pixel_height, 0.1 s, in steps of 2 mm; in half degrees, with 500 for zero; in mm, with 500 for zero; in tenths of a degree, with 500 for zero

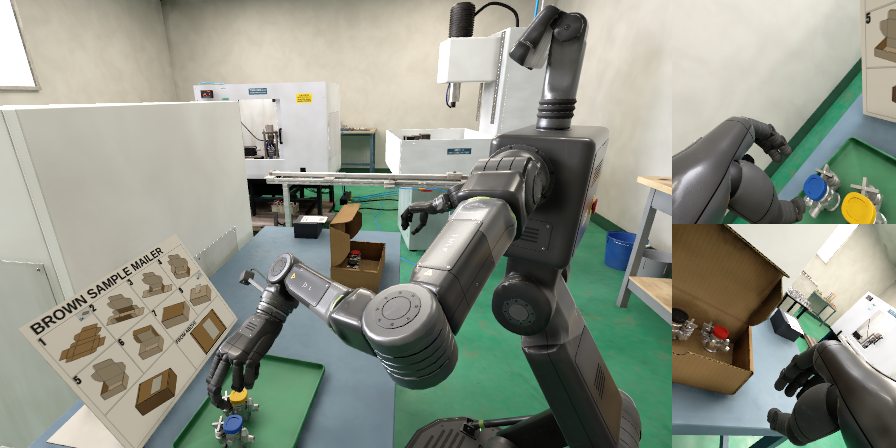R 262 466 1199, -29 94 20, -78 -35 52, 21, tips 15 29 124, 21 64 125, 4 65 126, -13 66 121, -28 67 109. L -188 483 476, -14 97 -21, 53 26 81, 49, tips 15 -15 124, 24 -79 125, 7 -79 125, -10 -40 66, -22 -39 59. Base. Camera 1409, -1 34 94, 100 2 0

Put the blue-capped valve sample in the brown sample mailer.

R409228472500500500501t500500500i501500500m500499499l500500500 L234393459500500500499t500499500i500501500m500501500r500500500l500500500 B500500500
